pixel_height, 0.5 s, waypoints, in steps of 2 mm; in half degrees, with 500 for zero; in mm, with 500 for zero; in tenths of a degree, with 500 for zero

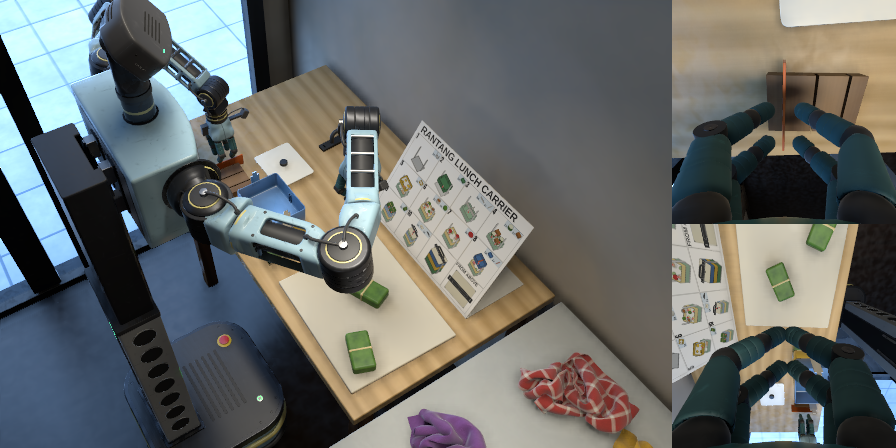R 50 1164 1009, 0 100 0, -84 0 -55, 0, tips 19 -5 130, 19 8 130, -19 10 130, -19 -4 130. L -320 1431 1411, 0 100 0, 50 0 -86, 17, tips 19 17 131, 19 -16 131, -19 -16 131, -19 17 131. Base. Camera 2312, 0 78 63, 100 0 0

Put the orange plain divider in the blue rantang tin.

R358197574500500500501t500502499i500496498m500499499r500502499 L223158426500500500501t500500499i500499500m500499500r500501500 B500500500
